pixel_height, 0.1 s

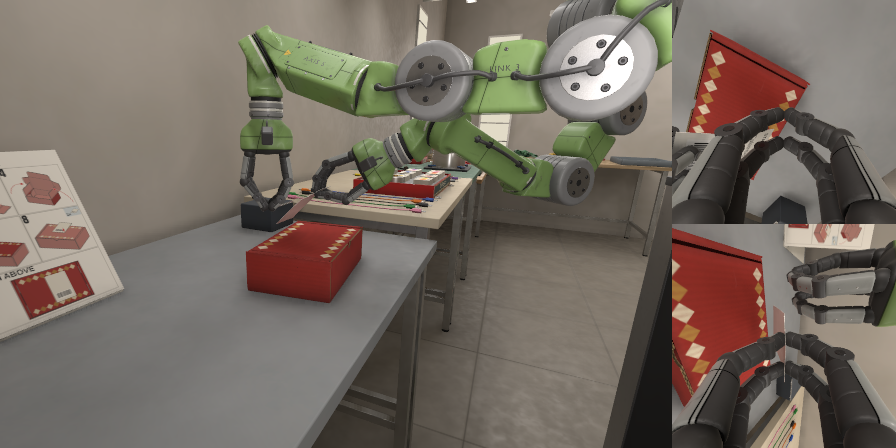R -24 123 731, -83 50 25, -48 -87 14, 0, tips 18 -4 146, 18 7 146, -18 6 146, -18 -5 145. L -124 140 689, 0 100 0, -99 0 -16, 0, tips 19 7 147, 18 -7 147, -18 -7 147, -18 7 148. Base. Camera 300, 1 25 97, 100 -2 0

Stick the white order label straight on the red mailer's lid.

R320199157500500500501t500511495i500478487m500479488r500513494 L267201161t500495498i500508496m500511495r500489495 B500500500
